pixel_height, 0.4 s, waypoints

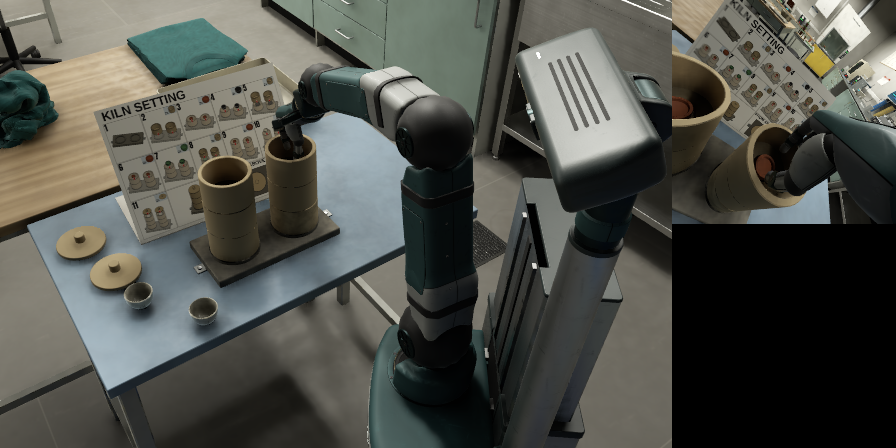R -91 792 1122, 0 100 0, -45 0 89, 20, tips 15 23 124, 15 72 124, 7 44 66. Base. Camera 1006, 0 66 75, 100 0 0

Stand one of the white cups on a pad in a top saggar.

R282128274500496500519t500484500i500515501m499500507
